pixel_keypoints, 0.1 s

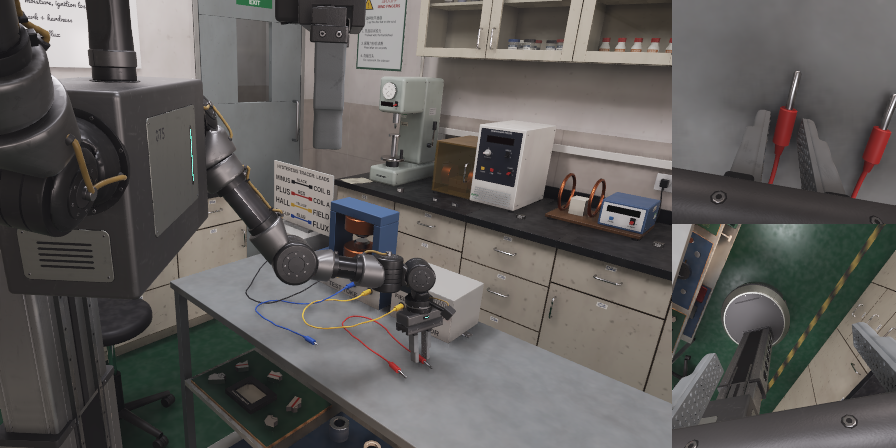R -5 -87 412, -4 94 33, -1 33 -95, 110. L 211 328 1210, 5 98 18, -86 13 -50, 24. Base. Camera 709, 4 -94 -32

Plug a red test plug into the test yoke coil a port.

R499126501 L582626500580695505586692495
